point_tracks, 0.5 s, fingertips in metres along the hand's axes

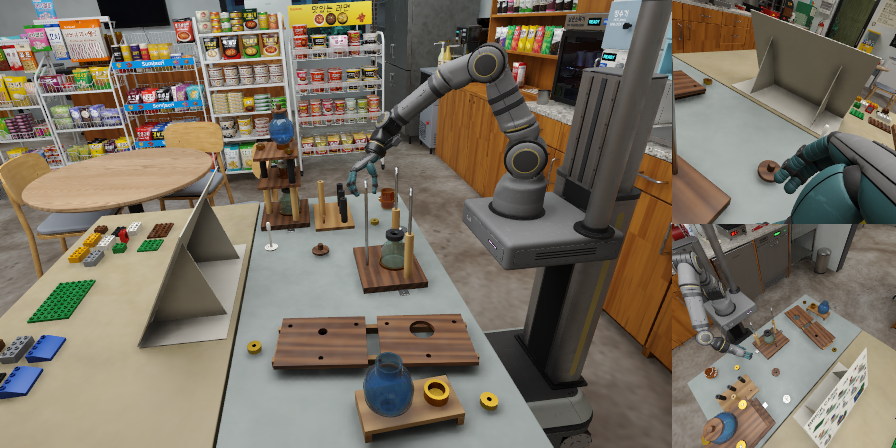R 86 -96 1160, 15 99 3, -97 15 -16, 38, tips 13 14 105, 17 64 105, 3 65 105. Base. Camera 615, -5 -89 -46
0: (358.2, 149.9, 1.156)
1: (373.8, 189.0, 1.165)
2: (354.7, 191.8, 1.155)
3 thumb: (0.013, 0.014, 0.105)
4 index: (0.017, 0.064, 0.105)
5 middle: (0.003, 0.065, 0.105)
base: (0.000, 0.000, 0.000)

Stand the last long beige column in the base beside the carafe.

0: (333.7, 140.0, 1.264)
1: (341.6, 177.3, 1.257)
2: (323.8, 177.2, 1.266)
5 middle: (0.003, 0.064, 0.105)
